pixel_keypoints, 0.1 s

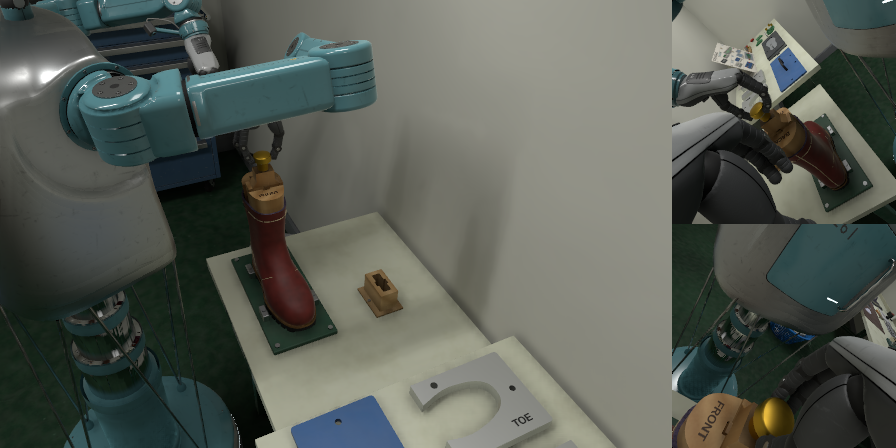R -154 -142 1115, -1 79 61, -97 15 -20, 30, tips 14 23 124, 21 69 125, 4 67 125. L -294 -285 1233, -1 79 62, -56 -51 65, 48, tips 15 -16 125, 21 -79 125, 4 -78 125. Base. Camera 924, 1 -79 -62

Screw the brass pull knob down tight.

R421317499433398492417395507t503518495i499489497m500496499 L364237500365305501379323498t500500500i500499500m500500500 B500500500
